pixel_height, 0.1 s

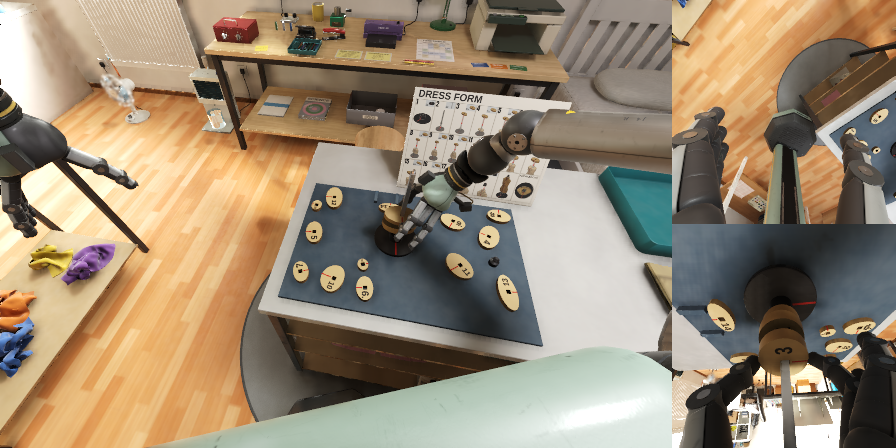R 172 558 467, -55 83 6, -12 -1 -99, 52, tips 0 -36 145, 23 86 141, 0 34 147, -23 86 141. L -426 348 323, -1 100 1, 82 0 57, 126, tips 0 76 145, 23 -74 147, 0 -74 147, -23 -74 147. Base. Camera 681, 0 79 61, 100 0 0

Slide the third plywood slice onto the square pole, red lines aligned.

R403216108500500500485t500505499i500500500m500492499r500499500 L078199332 B500500500
